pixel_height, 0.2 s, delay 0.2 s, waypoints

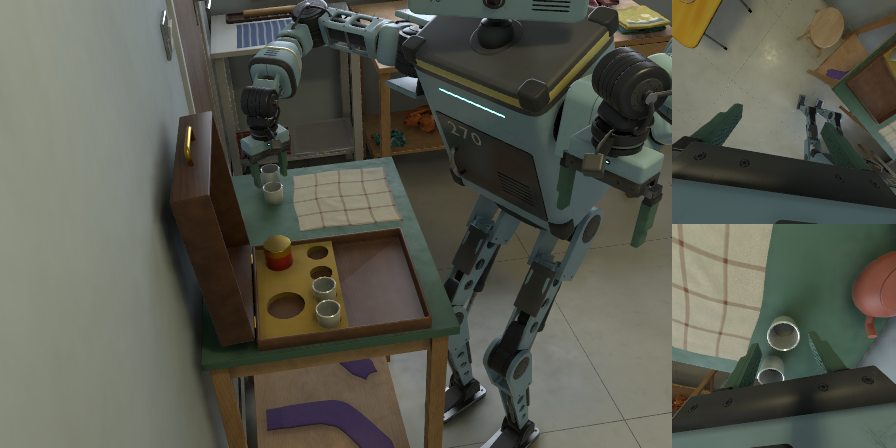R -217 921 1431, 1 100 0, -80 1 -61, 66. L 341 594 772, 0 100 0, -63 0 78, 110. Base. Camera 998, -3 60 80, 100 6 0

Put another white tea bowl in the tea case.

R271185050500500500500 L599217404 B501500500
